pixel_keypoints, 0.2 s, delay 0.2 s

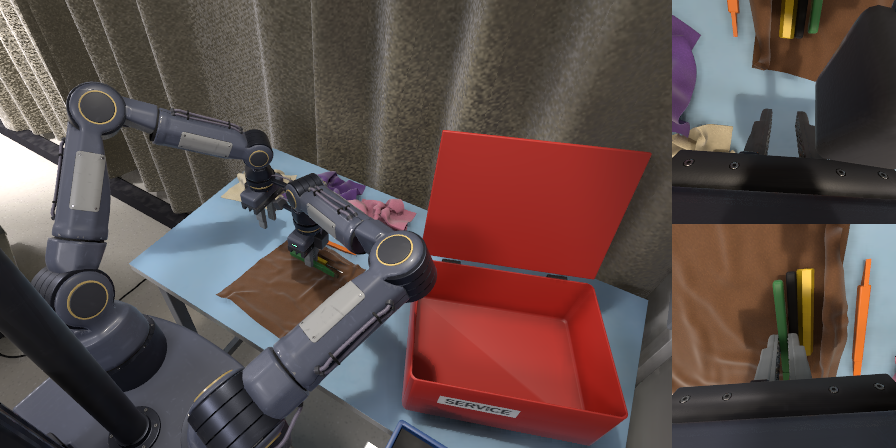R -62 89 1070, 0 70 72, 53 -61 59, 9. L -178 -12 1112, 0 70 72, -54 61 -58, 26. Base. Camera 868, 0 -70 -72

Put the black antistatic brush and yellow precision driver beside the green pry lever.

R472504503472557505477549501 B500500500
